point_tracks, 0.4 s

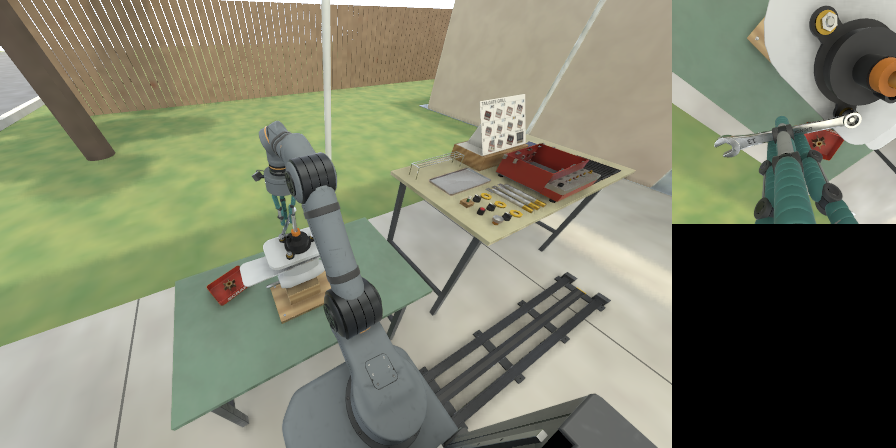R -180 -17 817, -6 73 68, 42 64 -65, 21. Base. Camera 863, 1 -74 -67
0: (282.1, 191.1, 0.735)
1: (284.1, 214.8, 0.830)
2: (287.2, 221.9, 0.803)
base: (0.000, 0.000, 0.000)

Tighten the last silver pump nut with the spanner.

0: (293.0, 191.2, 0.736)
1: (296.0, 216.9, 0.824)
2: (297.0, 220.4, 0.810)
